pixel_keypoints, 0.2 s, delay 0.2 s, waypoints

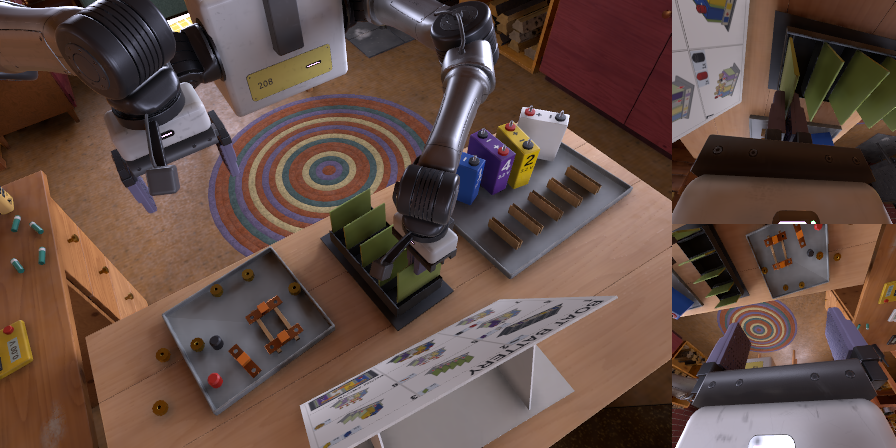R -178 -56 537, 10 60 79, -87 44 -23, 94. L 145 64 760, 10 61 79, -56 -62 55, 3. Base. Camera 799, -10 -61 -79

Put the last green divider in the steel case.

R309305500 L587497518579556514586567518 B500500500
